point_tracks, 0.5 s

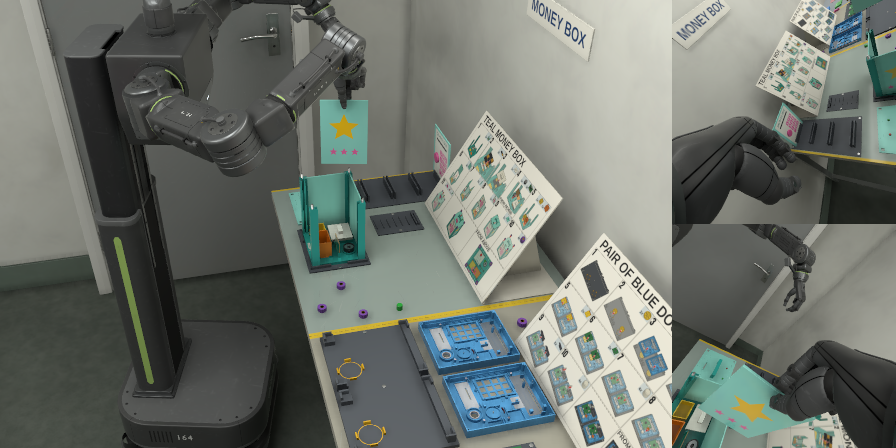R 18 -265 1560, 3 77 63, 11 -63 77, 0, tips 12 32 104, 19 42 105, 5 43 105, -9 36 47, -18 35 43. L 9 -444 1978, 2 82 58, -85 -29 44, 15, tips 13 -25 104, 20 -53 106, 5 -53 105, -8 -34 56, -18 -33 50. Base. Camera 1092, -2 -82 -58
0: (341.6, 49.2, 1.484)
1: (342.7, 102.9, 1.553)
2: (343.7, 98.3, 1.568)
3: (0.012, 0.032, 0.104)
4: (0.019, 0.042, 0.105)
5: (0.005, 0.043, 0.105)
6: (-0.009, 0.036, 0.047)
7: (-0.018, 0.035, 0.043)
10: (337.6, 18.1, 1.909)
11: (332.9, 59.8, 1.986)
12: (343.7, 62.2, 1.970)
13: (0.013, -0.025, 0.104)
14: (0.020, -0.053, 0.106)
15: (0.005, -0.053, 0.105)
16: (-0.008, -0.034, 0.056)
17: (-0.018, -0.033, 0.050)
base: (0.000, 0.000, 0.000)

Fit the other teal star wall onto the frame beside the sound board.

0: (335.0, 80.4, 1.478)
1: (336.1, 133.0, 1.546)
2: (334.2, 128.1, 1.562)
3: (0.015, 0.047, 0.099)
4: (0.018, 0.038, 0.103)
5: (0.004, 0.038, 0.102)
10: (337.6, 18.1, 1.909)
11: (332.8, 59.8, 1.985)
12: (343.8, 62.3, 1.970)
13: (0.013, -0.024, 0.105)
17: (-0.017, -0.033, 0.049)
